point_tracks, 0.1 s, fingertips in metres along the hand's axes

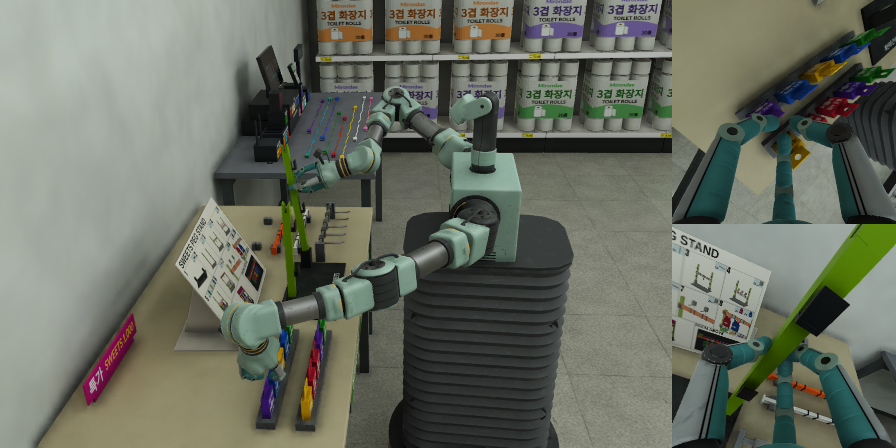R -131 -122 2048, -93 31 18, 8 -31 95, 10, tips 0 -24 146, 3 6 145, -7 6 144. L -154 326 1445, 8 57 82, 7 -82 57, 15, tips 0 16 146, 13 -7 146, -13 -8 146. Base. Camera 1052, -3 -90 -44
0: (328.8, 171.6, 2.026)
1: (292.5, 185.3, 2.033)
2: (293.9, 182.9, 2.062)
3 thumb: (0.000, -0.024, 0.146)
4 index: (0.003, 0.006, 0.145)
5 middle: (-0.007, 0.006, 0.144)
10: (256.0, 348.0, 1.347)
11: (266.6, 363.1, 1.455)
12: (264.5, 378.0, 1.436)
13 thumb: (0.000, 0.016, 0.146)
14 index: (0.013, -0.007, 0.146)
15 middle: (-0.013, -0.008, 0.146)
base: (0.000, 0.000, 0.000)

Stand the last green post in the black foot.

0: (332.0, 174.3, 2.016)
1: (294.8, 187.6, 2.015)
2: (296.6, 183.3, 2.058)
3 thumb: (0.000, 0.006, 0.129)
4 index: (-0.025, -0.015, 0.116)
5 middle: (0.022, -0.013, 0.118)
10: (256.0, 348.0, 1.347)
11: (266.6, 363.0, 1.455)
12: (264.5, 378.1, 1.435)
13 thumb: (0.000, 0.016, 0.147)
14 index: (0.014, -0.008, 0.147)
15 middle: (-0.014, -0.008, 0.147)
